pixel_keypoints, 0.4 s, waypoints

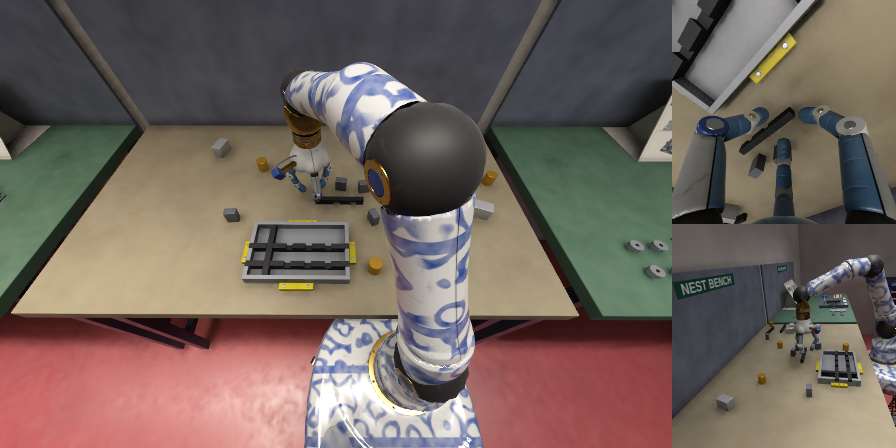R -59 -91 648, 1 58 81, -29 -78 56, 41, tips 0 -28 146, 24 14 146, -25 14 147. Base. Head 0 55. Camera 1416, 0 -57 -82

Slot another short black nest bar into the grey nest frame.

R484389545488453543487432536t500500500i500500500m500500500 E499500
